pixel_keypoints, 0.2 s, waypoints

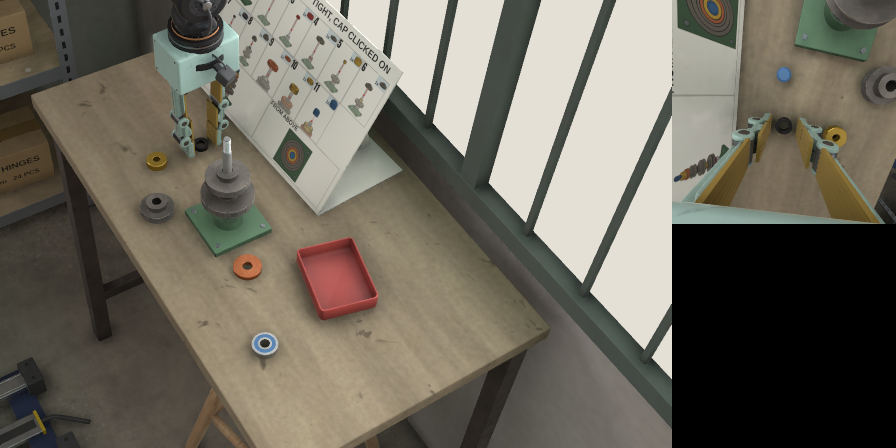R -243 -157 1839, -7 62 78, -80 44 -42, 43. Camera 1379, 7 -62 -78

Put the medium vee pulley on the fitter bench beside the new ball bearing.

R363293497382353498348377496
